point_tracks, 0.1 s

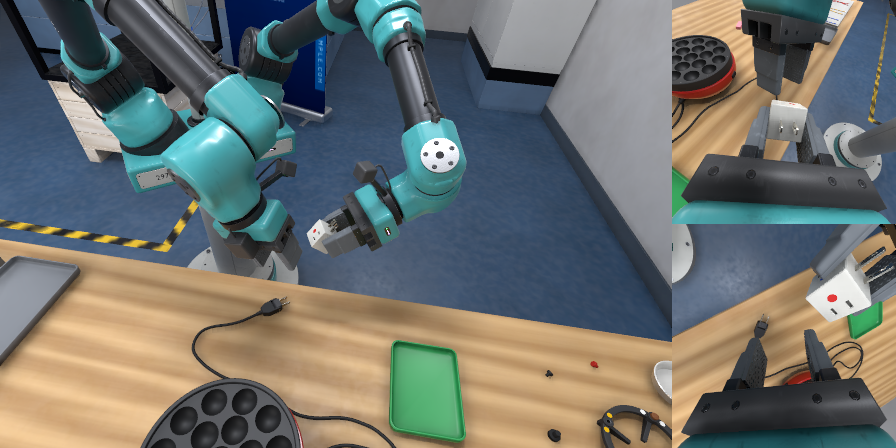R -93 49 545, 32 64 70, 89 4 -45, 48. L -11 23 565, -88 47 4, -28 -60 75, 35. Camera 565, 5 -72 -69
0: (236.8, 202.4, 0.461)
1: (259.4, 252.3, 0.560)
2: (294.4, 255.6, 0.529)
10: (393.4, 202.6, 0.560)
11: (324.2, 226.6, 0.585)
12: (333.1, 247.5, 0.545)

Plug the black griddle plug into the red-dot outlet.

0: (240.7, 220.1, 0.474)
1: (253.3, 262.5, 0.577)
2: (282.8, 279.0, 0.543)
10: (393.1, 196.0, 0.551)
11: (330.1, 231.3, 0.587)
12: (333.4, 243.2, 0.545)
